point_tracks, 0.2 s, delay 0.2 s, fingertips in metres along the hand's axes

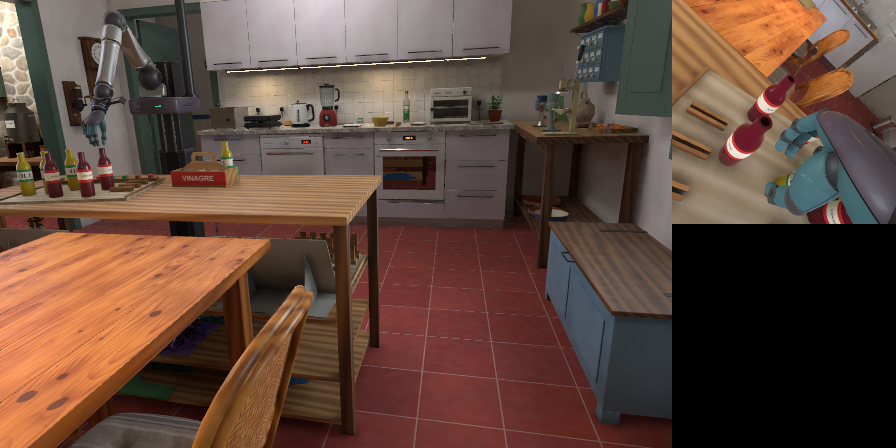R -1010 -348 1975, 4 96 27, -11 27 -96, 38, tips 15 20 124, 24 73 125, 6 73 125, -10 40 66, -22 39 59. Base. Camera 1190, -4 -96 -27
0: (93.5, 112.7, 1.942)
1: (102.7, 140.8, 2.002)
2: (94.6, 142.2, 1.947)
3 thumb: (0.015, 0.020, 0.124)
4 index: (0.024, 0.073, 0.125)
5 middle: (0.006, 0.073, 0.125)
6 ring: (-0.010, 0.040, 0.066)
7 little: (-0.022, 0.039, 0.059)
base: (0.000, 0.000, 0.000)

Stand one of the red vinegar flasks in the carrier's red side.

0: (92.7, 107.6, 1.922)
1: (101.9, 136.2, 1.982)
2: (93.8, 137.5, 1.927)
4 index: (0.023, 0.072, 0.125)
